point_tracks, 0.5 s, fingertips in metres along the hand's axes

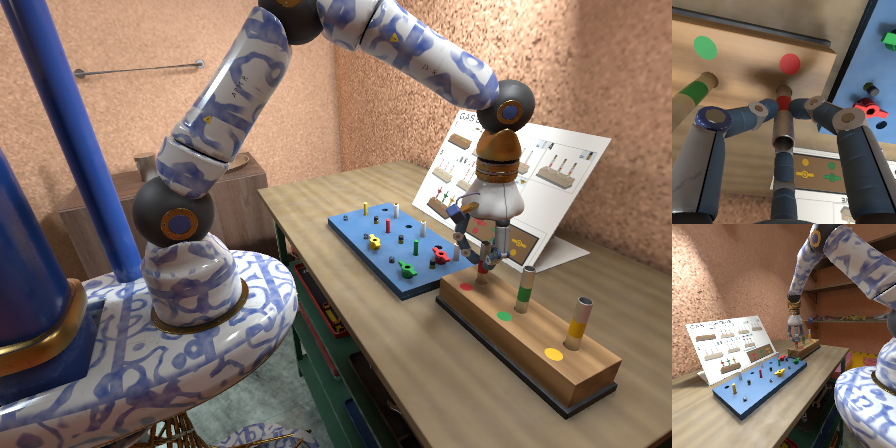R 257 59 614, 8 89 45, -7 -45 89, 11, tips 0 -14 145, 12 7 145, -11 6 145. Base. Camera 456, -6 -89 -45
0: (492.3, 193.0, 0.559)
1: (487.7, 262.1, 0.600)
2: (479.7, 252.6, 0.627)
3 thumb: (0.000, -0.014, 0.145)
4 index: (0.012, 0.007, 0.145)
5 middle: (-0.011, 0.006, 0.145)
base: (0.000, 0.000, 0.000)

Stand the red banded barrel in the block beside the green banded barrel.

0: (493.1, 187.7, 0.555)
1: (489.5, 258.9, 0.592)
2: (479.4, 247.1, 0.627)
3 thumb: (0.000, -0.017, 0.146)
4 index: (0.015, 0.008, 0.146)
5 middle: (-0.015, 0.008, 0.146)
